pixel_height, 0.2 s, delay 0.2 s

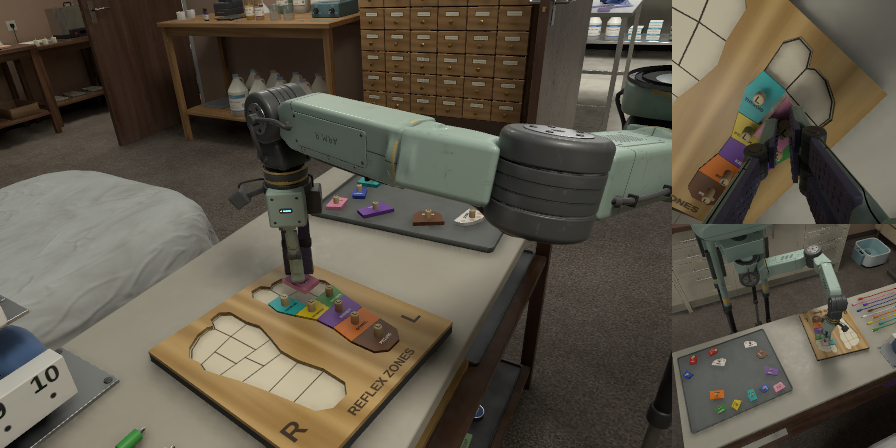R -90 428 661, 0 100 -1, 3 1 100, 10. Base. Camera 503, -3 47 88, 100 7 0

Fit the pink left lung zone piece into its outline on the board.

R298275058500499500490 B500500500
